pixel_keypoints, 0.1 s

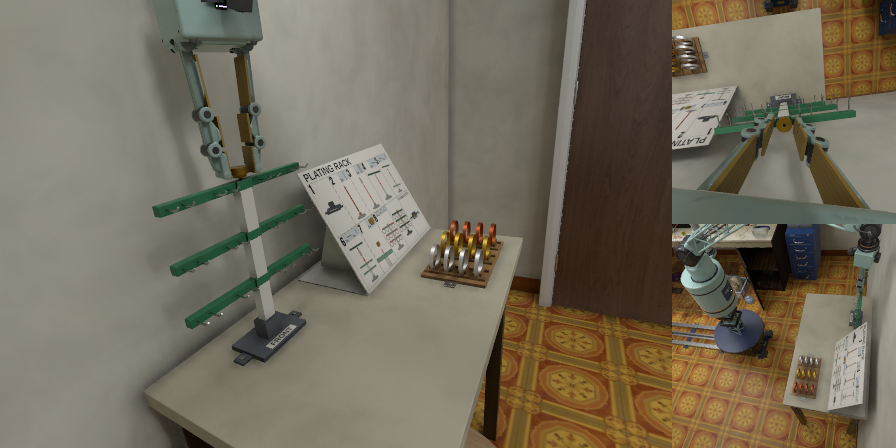R -156 -101 554, 10 94 33, -73 29 -62, 39. Camera 404, -10 -94 -33

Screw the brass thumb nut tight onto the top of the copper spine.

R385281500406401479395404522
